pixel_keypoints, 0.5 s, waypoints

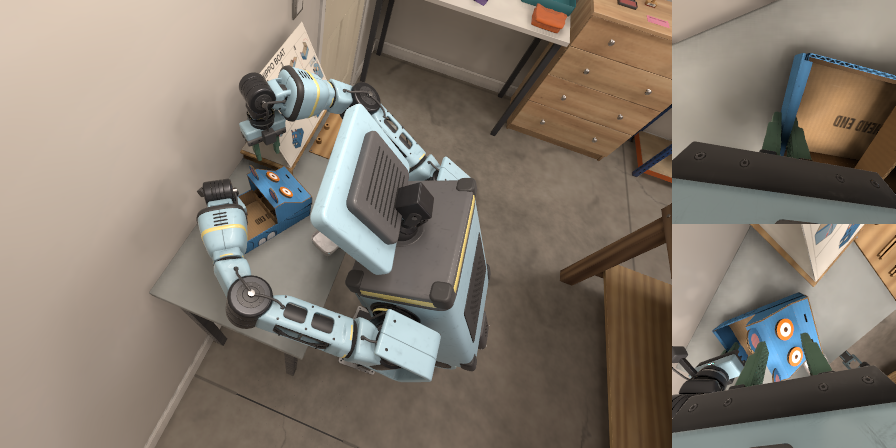R -199 -209 988, -6 49 87, 85 -43 30, 46. L -330 20 1068, -12 49 87, 78 -50 38, 9. Base. Camera 1881, 12 -48 -87

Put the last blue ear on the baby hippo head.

R481326614473371608486371594 L389479500398506498392511501
